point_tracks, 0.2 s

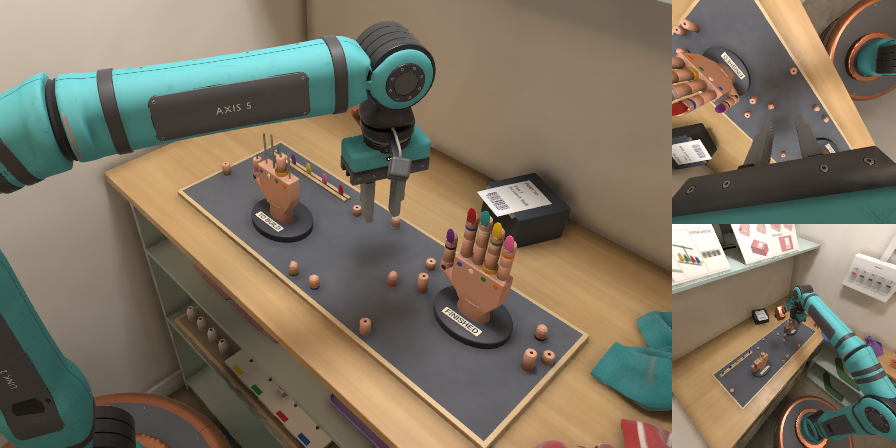R 65 -21 839, 0 75 66, -94 22 -25, 31. Camera 1604, 0 -75 -66
0: (385.4, 138.4, 0.759)
1: (396.3, 204.8, 0.845)
2: (363.9, 212.2, 0.832)

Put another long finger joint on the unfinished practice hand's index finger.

0: (443.6, 161.5, 0.720)
1: (450.7, 230.7, 0.803)
2: (415.5, 235.7, 0.795)
